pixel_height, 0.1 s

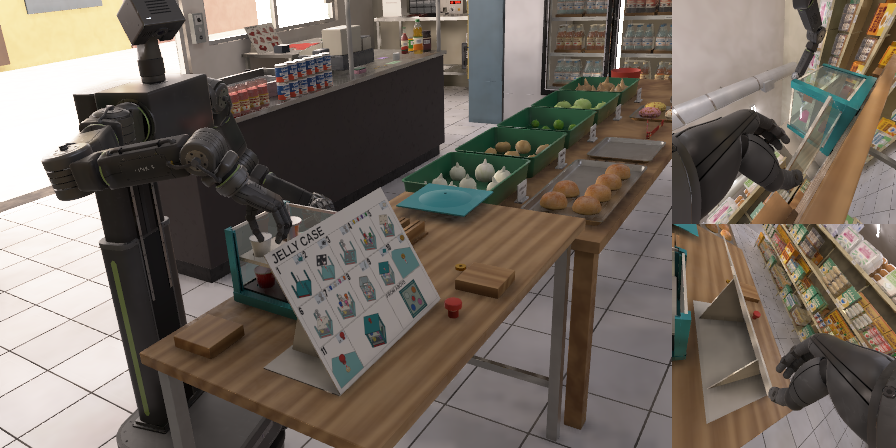R -162 468 1138, 0 100 0, 100 0 7, 20, tips 12 23 104, 18 56 105, 4 56 106, -10 56 102, -24 57 92. L -85 716 1787, 32 41 -85, 18 86 48, 38, tips 12 -14 104, 18 -64 105, 3 -65 105, -11 -65 102, -23 -67 92. Base. Camera 763, -3 37 93, 100 8 0

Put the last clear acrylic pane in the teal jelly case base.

R269235294t500500500i500500500m500500500r500500500l500500500 L326228045500499500501t500500501r500500499l500501500 B500500500
